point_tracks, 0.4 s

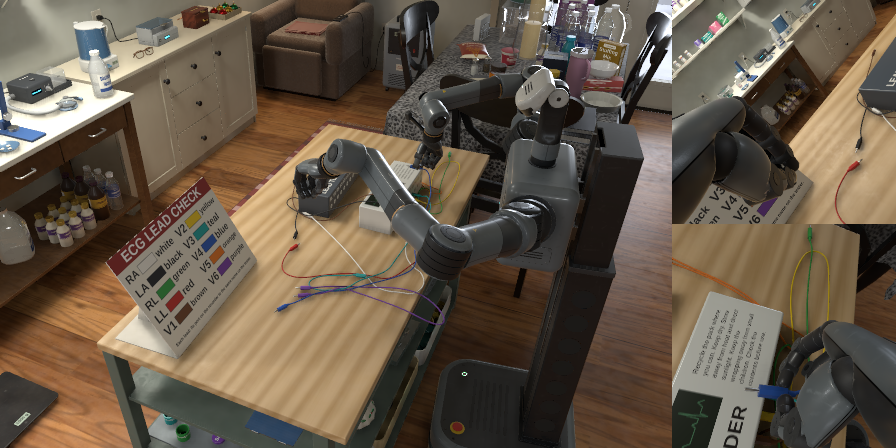R 273 -180 2010, -43 85 31, 57 -1 82, 0, tips 17 34 107, 25 54 109, 6 45 63, -14 43 56. L -61 -84 1585, -13 72 68, 67 57 -48, 0, tips 16 -42 122, 24 -52 125, 6 -51 124, -13 -51 121. Base. Camera 1129, 0 -82 -57
0: (433.9, 137.0, 1.973)
1: (415.3, 168.9, 2.002)
2: (418.1, 169.3, 2.018)
3: (0.017, 0.034, 0.107)
4: (0.025, 0.054, 0.109)
5: (0.006, 0.045, 0.063)
6: (-0.014, 0.043, 0.056)
10: (317.0, 154.7, 1.504)
11: (314.4, 193.3, 1.580)
12: (309.5, 189.2, 1.590)
13: (0.016, -0.042, 0.122)
14: (0.024, -0.052, 0.125)
15: (0.006, -0.051, 0.124)
16: (-0.013, -0.051, 0.121)
base: (0.000, 0.000, 0.000)

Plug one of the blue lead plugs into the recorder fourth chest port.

0: (433.5, 137.1, 1.971)
1: (414.9, 169.0, 2.000)
2: (417.6, 169.4, 2.017)
3: (0.019, 0.041, 0.104)
4: (0.024, 0.048, 0.105)
5: (0.006, 0.045, 0.064)
10: (317.0, 155.1, 1.502)
11: (314.4, 193.7, 1.579)
12: (309.5, 189.5, 1.588)
13: (0.016, -0.043, 0.122)
14: (0.024, -0.050, 0.125)
15: (0.006, -0.051, 0.125)
base: (0.000, 0.000, -0.023)
